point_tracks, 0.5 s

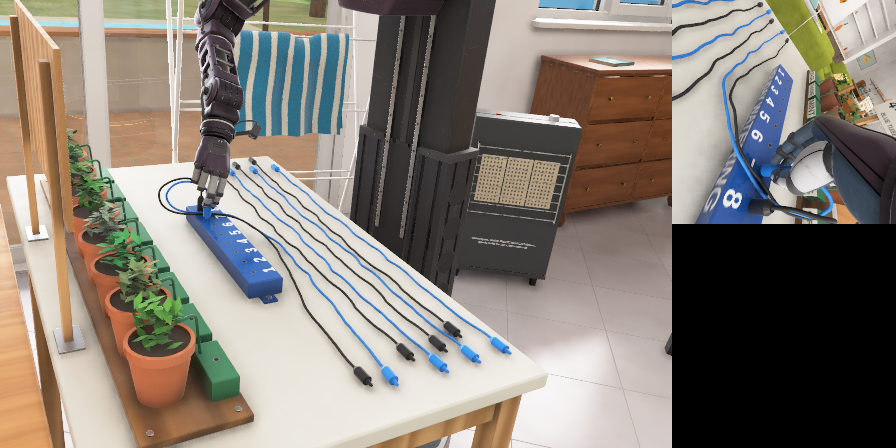R -238 -44 1219, -33 89 32, 25 41 -88, 3, tips 11 32 104, 19 46 105, 5 49 105, -8 34 52, -18 33 47. Base. Camera 536, 9 -91 -40
0: (226.0, 140.5, 1.181)
1: (208.2, 197.4, 1.230)
2: (209.1, 202.0, 1.209)
3: (0.011, 0.032, 0.104)
4: (0.019, 0.046, 0.105)
5: (0.005, 0.049, 0.105)
6: (-0.008, 0.034, 0.052)
7: (-0.018, 0.033, 0.047)
base: (0.000, 0.000, 0.000)

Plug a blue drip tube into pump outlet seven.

0: (225.0, 144.4, 1.183)
1: (207.6, 201.2, 1.231)
2: (208.3, 205.3, 1.214)
3: (0.015, 0.050, 0.096)
4: (0.018, 0.038, 0.101)
5: (0.005, 0.040, 0.100)
6: (-0.008, 0.035, 0.050)
7: (-0.018, 0.034, 0.044)
